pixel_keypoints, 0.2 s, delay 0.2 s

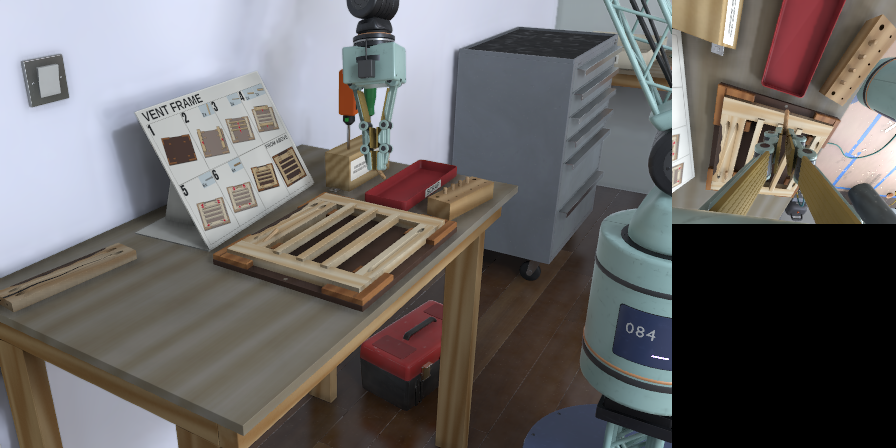R 88 -138 1524, 3 100 6, 92 0 -39, 7. Camera 627, -1 -91 -40

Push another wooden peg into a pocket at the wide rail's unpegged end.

R494348462496432482504432482
